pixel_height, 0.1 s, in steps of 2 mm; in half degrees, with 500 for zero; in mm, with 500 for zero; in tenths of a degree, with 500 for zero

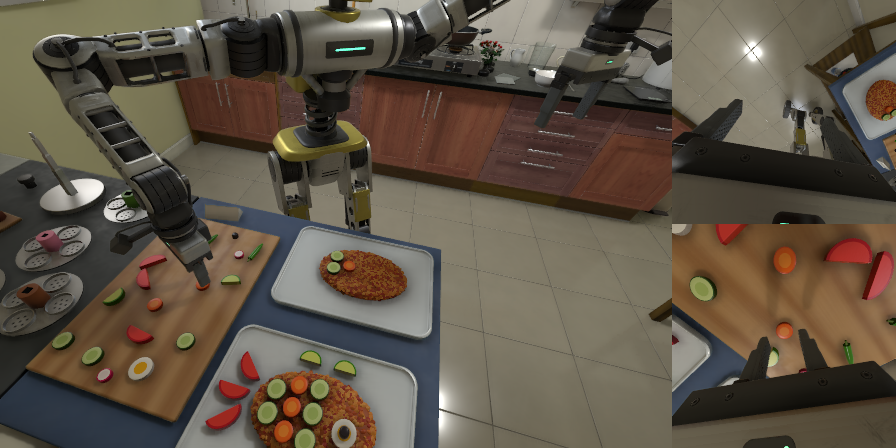R -258 499 375, 0 100 0, -73 0 68, 40. L 470 235 592, 0 100 0, -91 0 -43, 110. Base. Camera 1357, 3 68 73, 100 -5 0

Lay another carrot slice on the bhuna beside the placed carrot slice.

R198275424 B500500500
